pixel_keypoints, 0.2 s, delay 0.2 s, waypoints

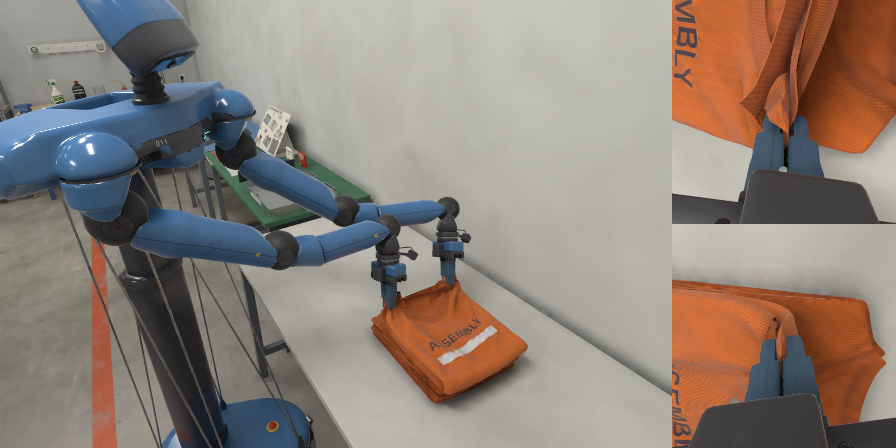R 154 230 1191, 5 98 17, -63 -10 77, 6. L 347 176 1275, 1 100 -1, -39 1 92, 7. Base. Camera 902, -5 -88 -46

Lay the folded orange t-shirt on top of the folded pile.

R550557507553619508549616503 L609526505607583501611584508 B500500500
